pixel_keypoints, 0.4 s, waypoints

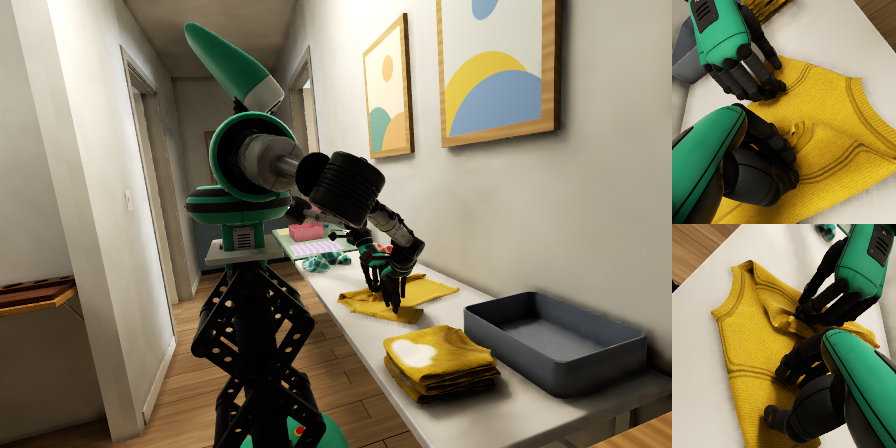R 157 226 910, 10 98 15, -18 -13 98, 31, tips 15 24 124, 21 70 125, 4 69 125, -13 70 121, -27 72 109. L 118 202 1047, 7 98 20, -49 -14 86, 5, tips 16 -38 124, 21 -58 125, 4 -59 125, -12 -60 122, -28 -61 109. Base. Camera 408, -9 -98 -16

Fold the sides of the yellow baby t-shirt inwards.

R552560501558627506553618497t500500500i500500500m500500500r500499500l500500500 L534543501532594505539598497t500503501i500499501m500500500r500499500l500500500 B500500500
